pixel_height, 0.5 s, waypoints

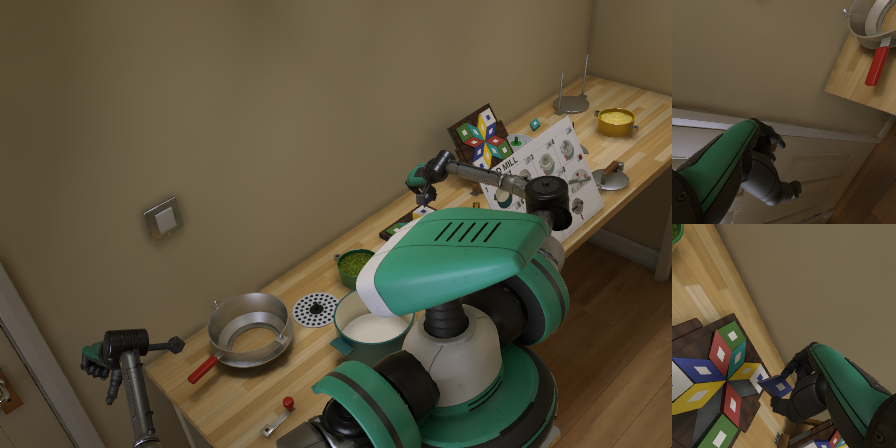R 133 1122 1581, 29 89 36, -78 0 62, 17, tips 15 25 125, 15 69 125, 7 45 63, -10 43 55, -22 42 50. L -584 998 851, -41 89 -20, 44 0 -90, 36, tips 15 -12 124, 15 -81 126, 6 -44 74, -10 -40 66, -21 -39 60. Base. Camera 1245, -7 60 80, 99 12 0

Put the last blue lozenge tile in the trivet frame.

R428212052501517499485t501515497i502486496m500500500r500500500l501499500 L106385247500500500501t500501500i500500500m500500500r500500500l501500499 B500500500
